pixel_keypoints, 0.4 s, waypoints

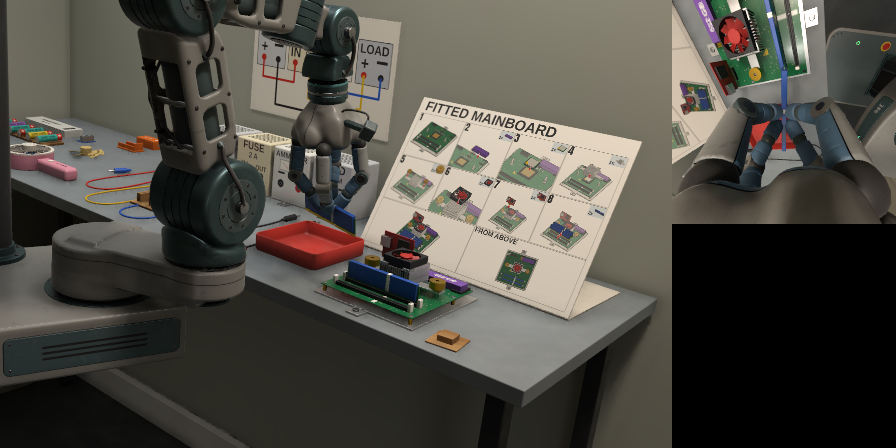R -10 -37 1266, 1 92 40, -99 -5 14, 10, tips 0 -14 157, 15 0 157, 0 15 157, -15 0 157. Base. Camera 469, 9 -95 -29

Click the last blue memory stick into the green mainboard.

R543389454542510448529508443t500509495i486500492m500487493r512500494 B500500500
